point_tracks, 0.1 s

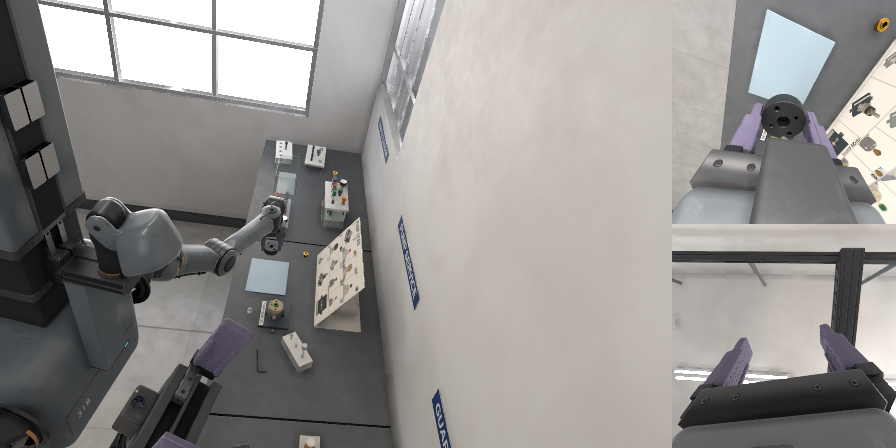R -102 130 342, 53 -62 -58, 19 -58 80, 94. L -263 93 1742, -17 77 62, 97 2 24, 57. Base. Camera 1398, 17 -77 -62
0: (161.7, 435.6, 0.411)
1: (171.6, 457.5, 0.297)
2: (233.7, 330.0, 0.388)
10: (272.7, 223.1, 1.668)
11: (279.8, 245.9, 1.751)
12: (260.7, 245.7, 1.732)
base: (0.000, 0.000, 0.000)

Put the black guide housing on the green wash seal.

0: (161.9, 435.4, 0.411)
1: (171.8, 457.4, 0.297)
2: (233.9, 329.9, 0.388)
10: (272.8, 223.2, 1.667)
11: (278.7, 245.9, 1.749)
12: (262.1, 245.8, 1.733)
